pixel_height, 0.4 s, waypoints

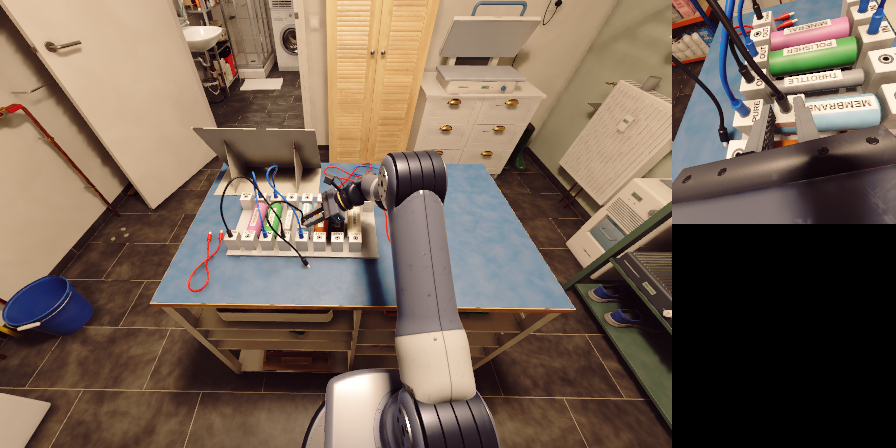R -90 606 572, -85 52 -11, -14 -3 99, 25. Base. Camera 691, 0 74 68, 100 0 0

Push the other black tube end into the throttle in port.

R324211116500501499500 B500500500
